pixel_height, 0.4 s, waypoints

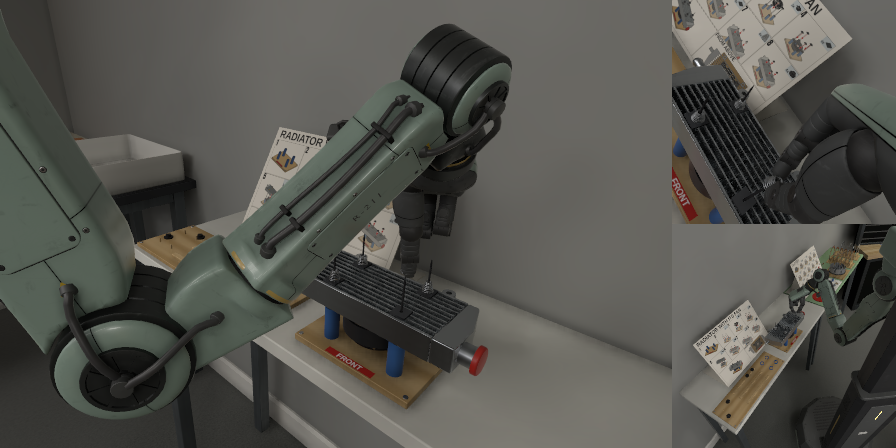R 107 253 489, 0 100 0, 22 0 97, 0, tips 20 43 149, 22 70 151, 8 54 80, -14 50 71. Base. Camera 445, 1 39 92, 100 -4 0

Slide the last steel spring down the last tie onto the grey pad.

R407267177500500500500t501505499i501495499m500500500r500500500 B500500500
